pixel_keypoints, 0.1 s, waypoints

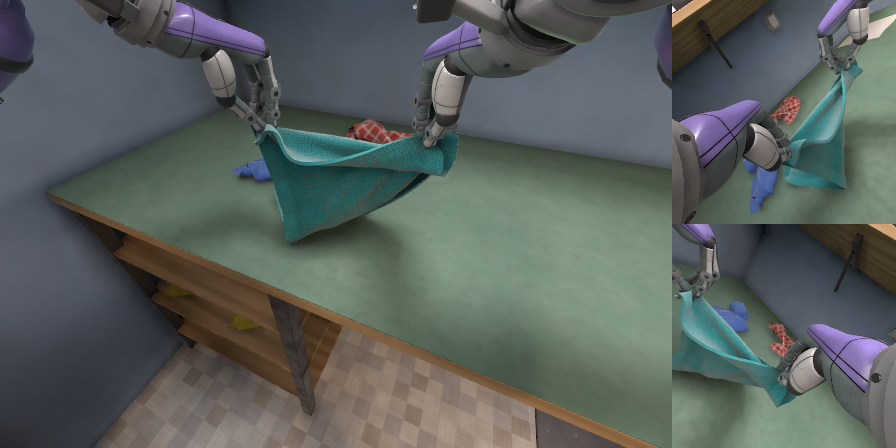R 110 -103 319, -1 60 80, -3 -80 60, 0, tips 14 44 121, 21 57 125, 3 58 125, -13 53 122. L -101 -134 355, 13 64 76, -70 60 -39, 0, tips 16 -45 121, 21 -58 126, 5 -58 125, -12 -51 121. Base. Head 10 42. Camera 342, 0 -74 -67

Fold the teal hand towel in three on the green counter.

R656162479609362486604347486t507531482i499477489m502489494r500500499 L391159462427340477438329478t504470482i499527487m500513494r500500500 B500500500 E504499
